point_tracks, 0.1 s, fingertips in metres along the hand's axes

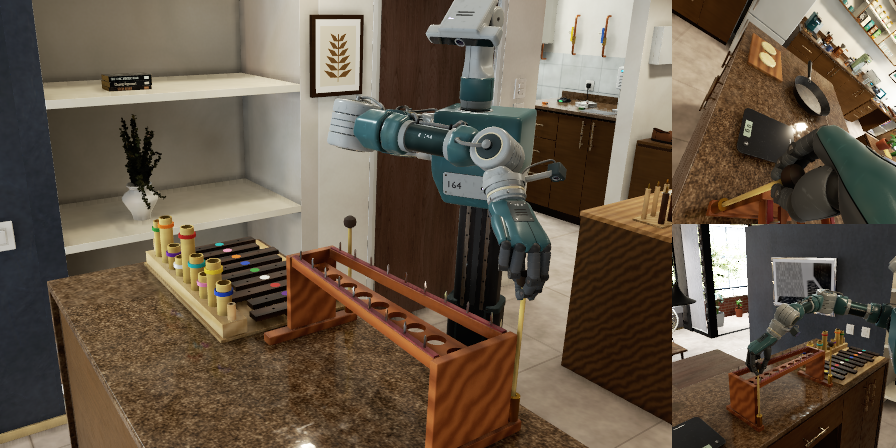R 289 101 1003, -5 96 26, 22 26 -94, 1, tips 15 41 123, 24 57 125, 6 56 124, -10 42 59, -22 41 53. Base. Camera 663, 1 -95 -32
0: (531.8, 213.3, 0.972)
1: (518.5, 286.0, 1.012)
2: (525.1, 290.8, 0.993)
3 thumb: (0.015, 0.041, 0.123)
4 index: (0.024, 0.057, 0.125)
5 middle: (0.006, 0.056, 0.124)
6 ring: (-0.010, 0.042, 0.059)
7 little: (-0.022, 0.041, 0.053)
base: (0.000, 0.000, 0.000)

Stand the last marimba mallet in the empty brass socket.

0: (531.7, 214.9, 0.973)
1: (518.7, 287.6, 1.013)
2: (525.1, 292.2, 0.994)
3 thumb: (0.016, 0.044, 0.123)
4 index: (0.023, 0.055, 0.124)
6 ring: (-0.010, 0.041, 0.060)
7 little: (-0.021, 0.041, 0.053)
